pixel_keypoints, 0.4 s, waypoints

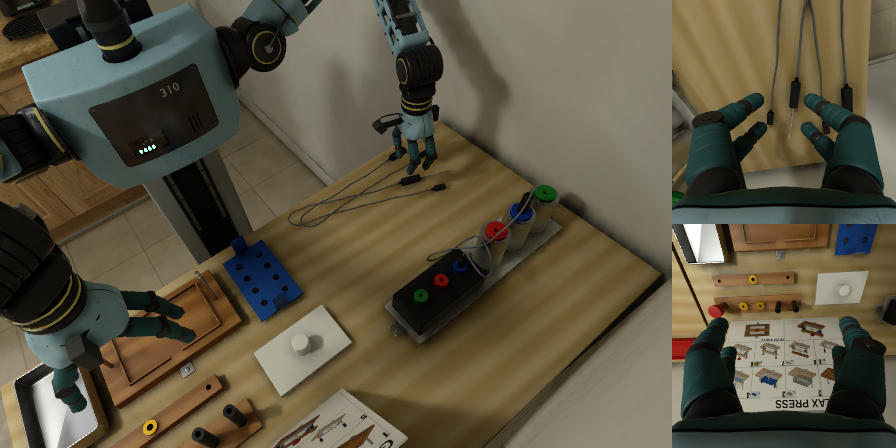R -241 152 487, 9 59 81, 82 -50 27, 112, tips 19 -66 131, 19 66 131, -19 66 131, -19 -66 131. L 170 -145 931, 8 64 77, -31 -71 63, 40, tips 18 28 132, 19 -28 131, -19 -28 131, -19 28 131. Base. Camera 776, -9 -59 -81

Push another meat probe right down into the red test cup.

R231628500237744500345645500 L576337515567385519579415519i500500500m500500501r500500499 B500500500
